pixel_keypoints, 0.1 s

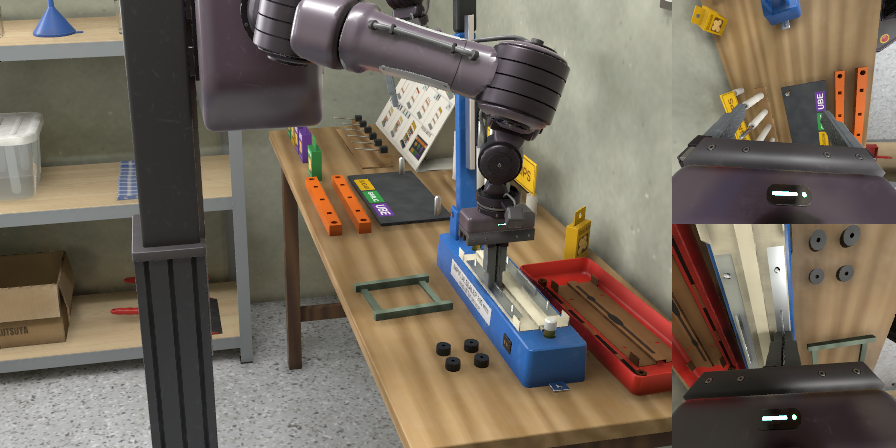R 257 90 1458, 1 92 38, -98 9 -18, 2. L 177 -259 1782, 22 93 31, -97 18 15, 110. Base. Camera 726, -1 -92 -38

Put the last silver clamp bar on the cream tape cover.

R659482501659582501650584501 L576217500 B500500500
